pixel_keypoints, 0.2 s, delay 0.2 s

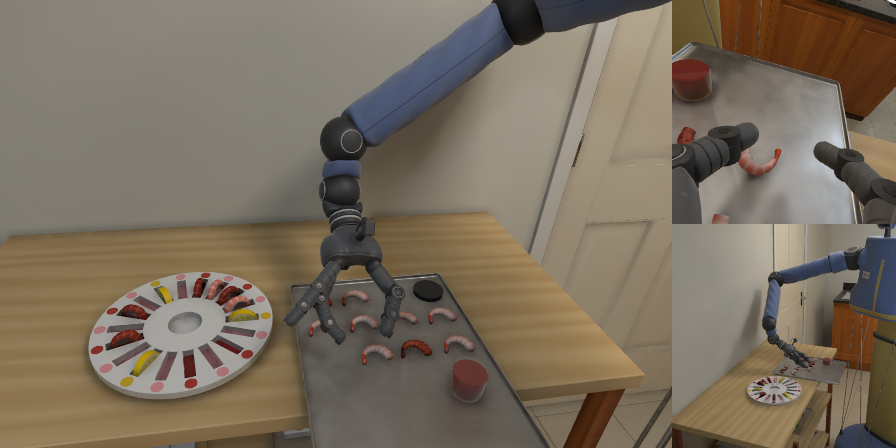R 47 164 724, 15 86 -49, -94 -3 -34, 96, tips 0 -36 176, 15 125 157, -15 41 178. Base. Camera 567, 3 -87 -49

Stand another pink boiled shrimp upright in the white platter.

R527572526571666513509669520t500500500i500502498m500501501 B500500500
